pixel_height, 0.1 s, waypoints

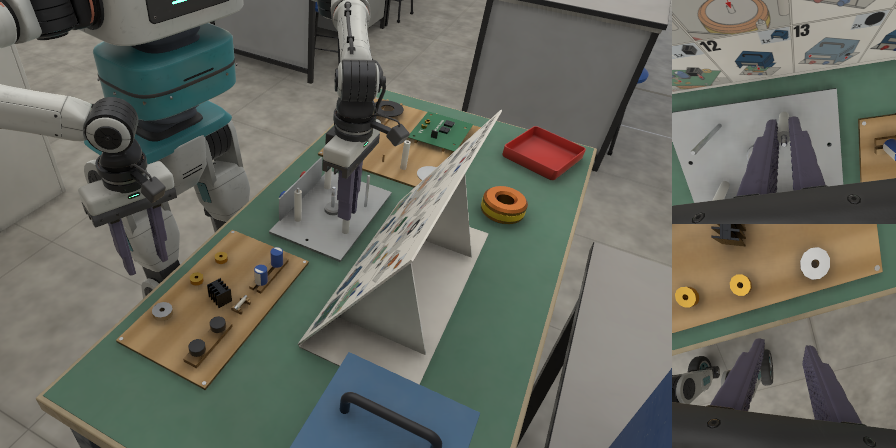R -289 650 647, 0 100 0, -79 0 -61, 45. L 54 626 774, 0 100 0, -47 1 -89, 13. Base. Camera 686, 3 65 76, 100 -5 0

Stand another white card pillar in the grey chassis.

R145259035 L346208060499500500518 B500500500
